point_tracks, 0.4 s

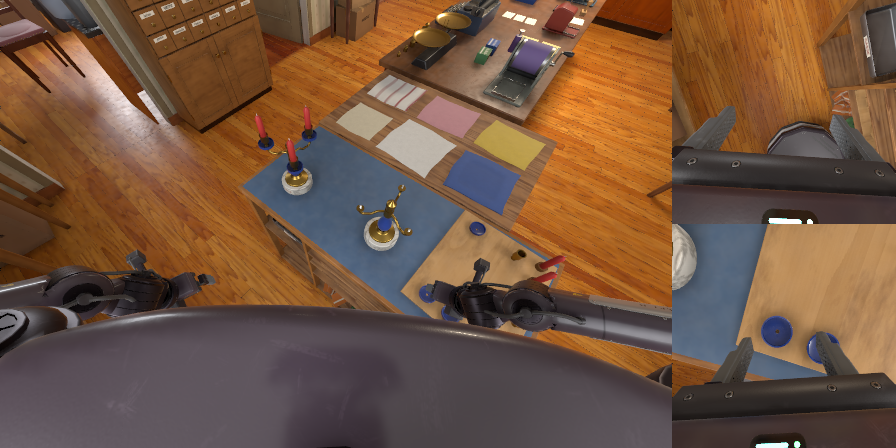R 300 192 669, 8 16 98, 93 34 -13, 72. L -377 173 613, -16 23 96, 86 -44 25, 110. Base. Camera 1542, 0 -48 -87
0: (461.8, 299.0, 0.550)
1: (426.7, 286.1, 0.675)
2: (459.7, 298.7, 0.662)
10: (161.7, 293.5, 0.498)
11: (212.0, 278.4, 0.629)
12: (160.0, 304.6, 0.596)
base: (0.000, 0.000, 0.000)

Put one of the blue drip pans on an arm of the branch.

0: (447.4, 302.2, 0.586)
1: (416.0, 290.8, 0.710)
2: (448.2, 298.2, 0.700)
10: (161.7, 293.5, 0.498)
11: (211.9, 278.4, 0.629)
12: (159.9, 304.6, 0.596)
